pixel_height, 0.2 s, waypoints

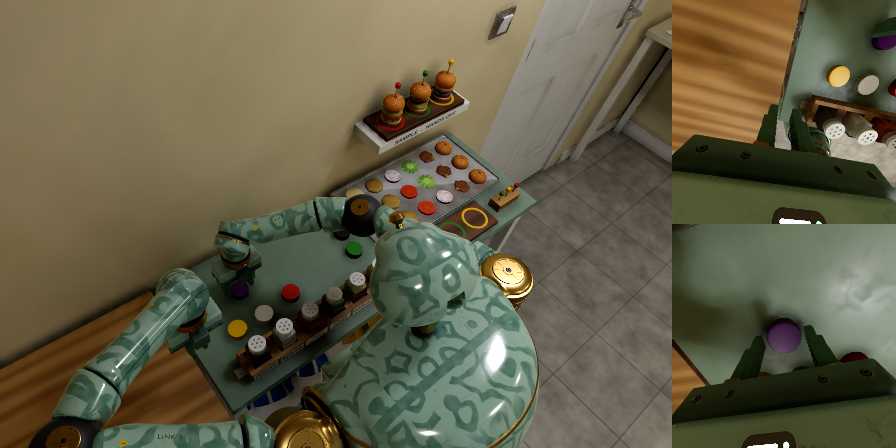R -143 1118 668, 0 100 0, 79 0 62, 56. L -194 988 445, 0 100 0, 79 0 62, 18. Base. Camera 1144, 7 78 62, 100 -9 0

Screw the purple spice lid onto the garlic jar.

R238288017 L196345156 B500500500
